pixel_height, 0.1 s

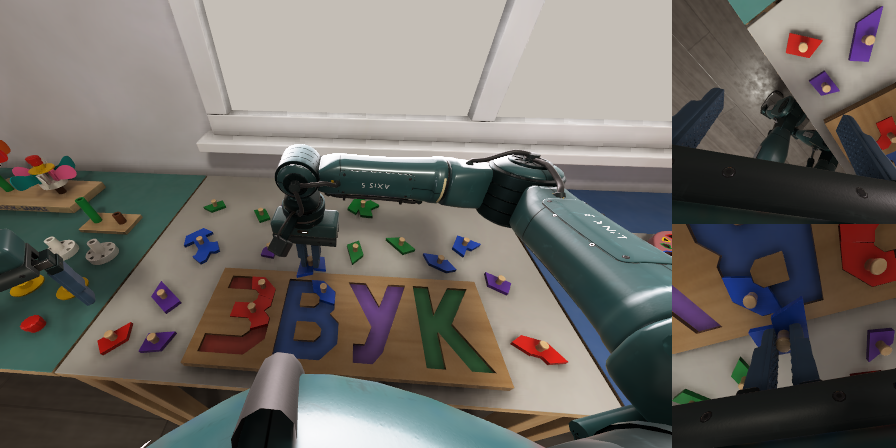R -51 410 327, 1 100 1, -99 1 12, 13. L -398 320 155, 0 100 -1, 77 1 64, 110. Base. Camera 490, 0 69 73, 100 0 0

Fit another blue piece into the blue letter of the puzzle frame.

R297273067500493500487 B500500500
